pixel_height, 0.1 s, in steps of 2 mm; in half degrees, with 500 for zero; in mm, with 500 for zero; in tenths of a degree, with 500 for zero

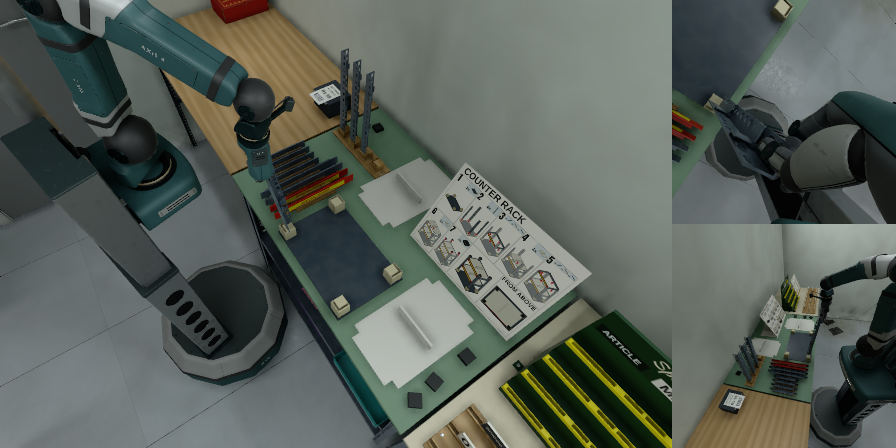R -194 685 611, -40 70 59, 20 70 -69, 0, tips 38 58 114, 21 44 117, 5 41 112. Base. Camera 1908, 0 84 54, 100 0 0

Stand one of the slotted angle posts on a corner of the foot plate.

R252163612500500500500t481507497i500499499m500500500 B500500500
